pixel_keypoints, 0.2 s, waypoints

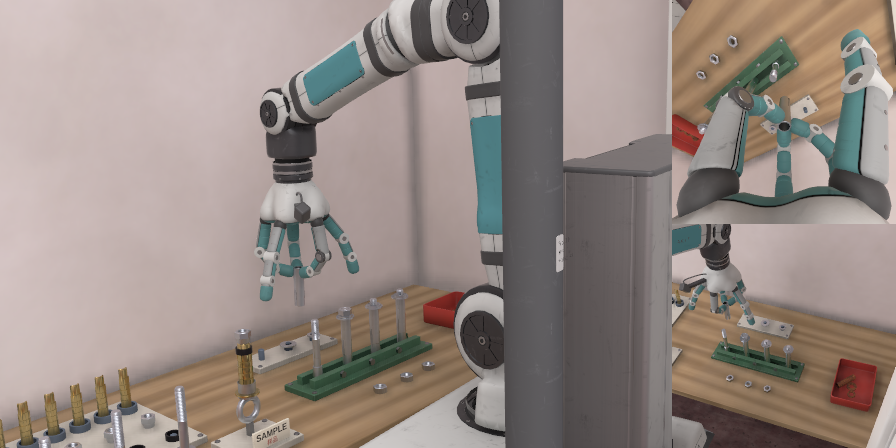R -57 80 1314, 5 98 21, -71 -11 70, 11, tips 0 -13 132, 91 -29 145, 8 11 132, -8 11 132, -89 -29 145. Camera 1337, -5 -98 -20

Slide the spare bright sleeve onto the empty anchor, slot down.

R468467486477586489469582483t500506495i500500500m496495496r504496496l500500500
